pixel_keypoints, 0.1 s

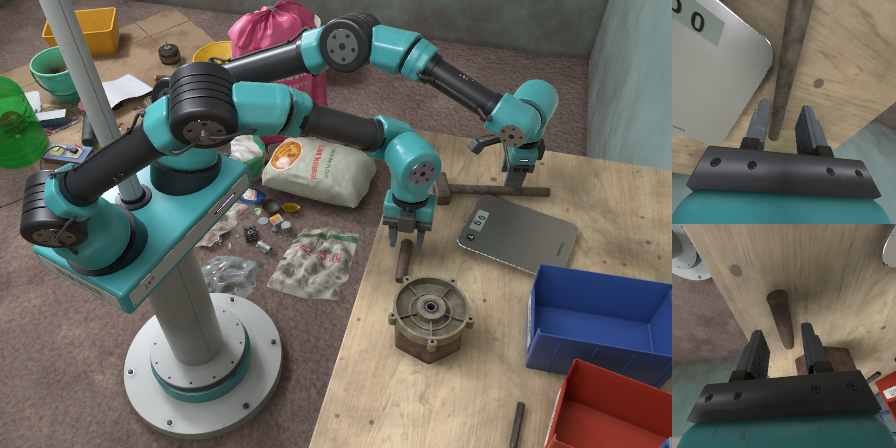R 143 30 1234, 1 76 65, 97 14 -18, 42. L 390 -110 1351, 1 66 75, 6 -75 66, 34. Camera 1016, -3 -66 -75

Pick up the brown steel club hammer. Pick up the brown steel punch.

R573464515554528514584535514 L687374511673423511677448511
